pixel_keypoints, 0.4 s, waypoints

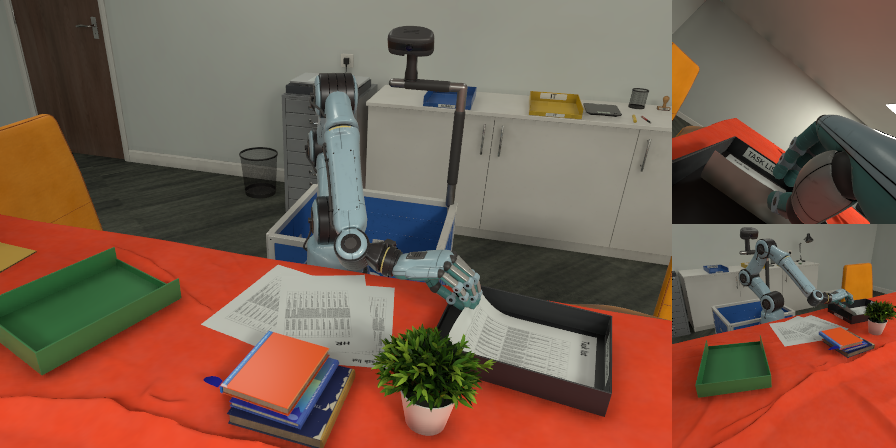R 275 157 1140, 66 75 7, 65 -52 -55, 15, tips 18 39 148, 25 72 149, 5 72 149, -15 73 145, -33 76 130. Camera 730, 1 -90 -44

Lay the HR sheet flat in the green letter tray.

R580537504608607506625593501t500494500i500505500m500506500r500506500l500505500
